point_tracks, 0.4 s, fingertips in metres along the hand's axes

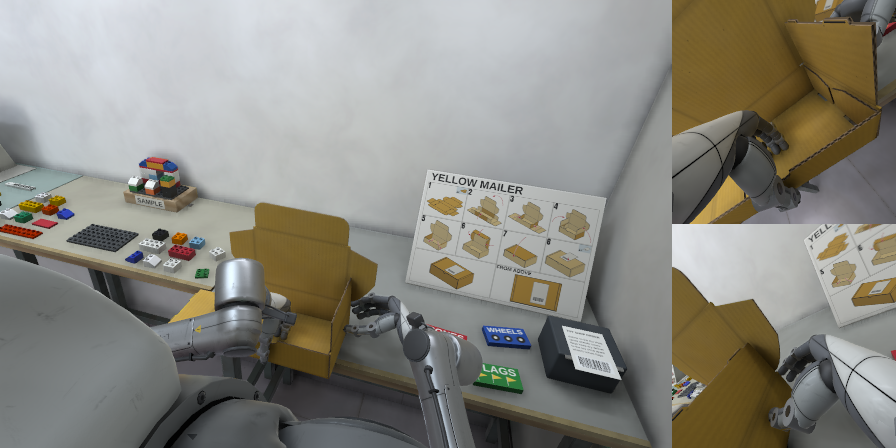R 38 196 817, -90 16 40, 29 -47 84, 49, tips 13 19 134, 25 85 136, 6 83 135, -11 85 131. L -127 245 788, -9 91 41, -26 38 -89, 59, tips 12 -13 134, 24 -87 135, 7 -90 135, -11 -89 131. Base. Camera 1437, 6 -86 -50
0: (408.6, 311.9, 0.769)
1: (348.8, 327.1, 0.788)
2: (356.8, 305.3, 0.846)
3 thumb: (0.013, 0.019, 0.134)
4 index: (0.025, 0.085, 0.136)
5 middle: (0.006, 0.083, 0.135)
6 ring: (-0.011, 0.085, 0.131)
10: (274.6, 294.3, 0.738)
11: (264.6, 356.5, 0.753)
12: (280.3, 331.1, 0.823)
13 thumb: (0.012, -0.013, 0.134)
14 index: (0.024, -0.087, 0.135)
15 middle: (0.007, -0.090, 0.135)
16 ring: (-0.011, -0.089, 0.131)
base: (0.000, 0.000, 0.000)

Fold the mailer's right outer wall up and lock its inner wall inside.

0: (406.7, 317.7, 0.756)
1: (345.8, 327.0, 0.787)
2: (358.3, 306.0, 0.843)
3 thumb: (0.013, 0.017, 0.135)
4 index: (0.025, 0.084, 0.135)
5 middle: (0.006, 0.084, 0.135)
6 ring: (-0.011, 0.084, 0.131)
10: (275.6, 299.3, 0.750)
11: (262.8, 363.8, 0.753)
12: (281.2, 335.5, 0.836)
13 thumb: (0.012, -0.014, 0.134)
14 index: (0.027, -0.100, 0.136)
15 middle: (0.007, -0.104, 0.137)
